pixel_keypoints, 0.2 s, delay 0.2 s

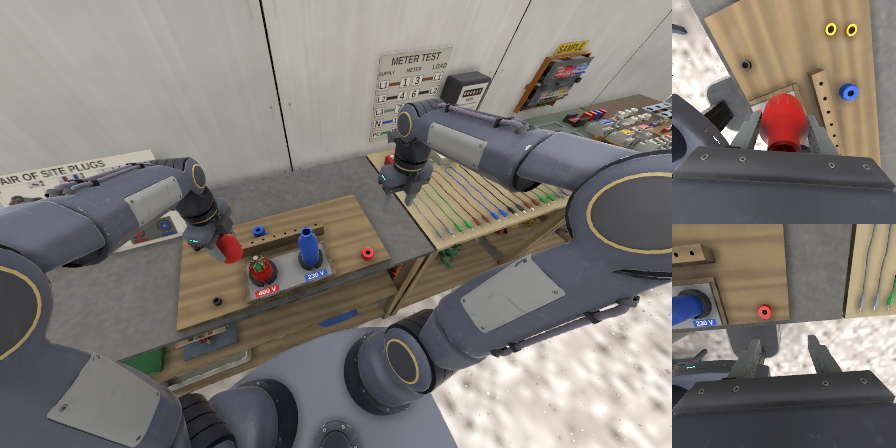R 158 -51 587, 0 62 78, 94 -27 21, 63. L -283 56 574, 0 61 79, 11 -78 61, 58. Base. Camera 677, 0 -62 -78

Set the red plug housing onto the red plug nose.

R570413500 L393487489412515486408550495 B500500500
